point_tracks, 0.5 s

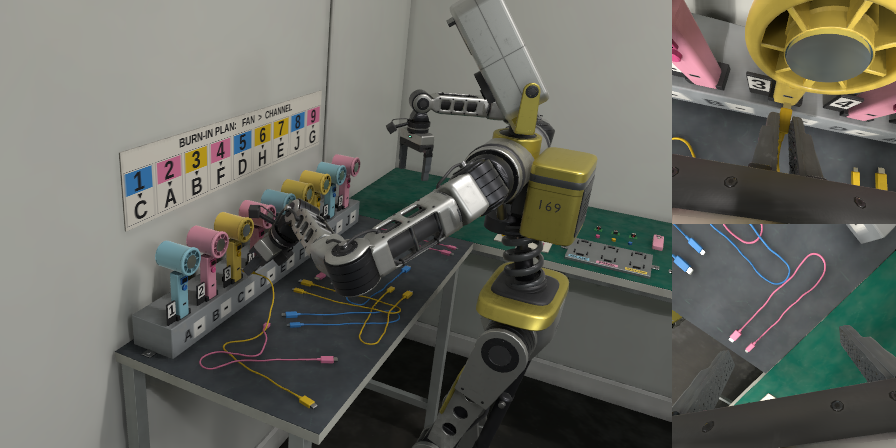R 233 -161 1923, -6 92 38, -46 -36 81, 110. L -198 103 1500, -60 58 55, 46 -32 83, 11. Base. Camera 808, 6 -92 -39
0: (416.6, 130.5, 1.877)
1: (424.9, 176.1, 1.870)
2: (400.7, 163.3, 1.976)
10: (278.8, 237.8, 1.434)
11: (254.4, 264.3, 1.513)
12: (246.8, 269.3, 1.487)
base: (0.000, 0.000, 0.000)

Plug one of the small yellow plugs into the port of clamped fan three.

0: (416.7, 130.5, 1.877)
1: (424.9, 176.1, 1.870)
2: (400.7, 163.3, 1.975)
10: (273.6, 237.3, 1.439)
11: (248.1, 264.4, 1.514)
12: (243.3, 267.6, 1.497)
